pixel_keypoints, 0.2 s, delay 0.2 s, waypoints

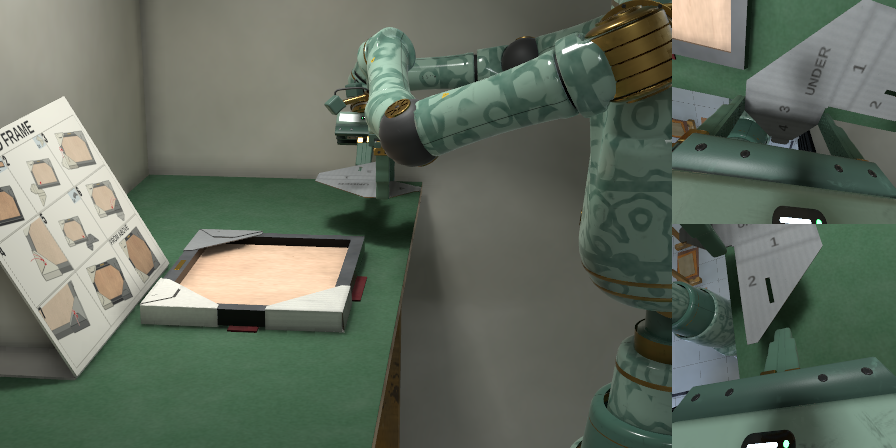R 48 -87 2034, -9 92 -39, -99 -4 14, 0. L 82 -68 1843, 1 96 29, 12 -29 95, 101. Base. Camera 570, 0 -96 -29

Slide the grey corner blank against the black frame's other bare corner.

R531341500531427500520427500 L550330500551425498545451503 B500500500
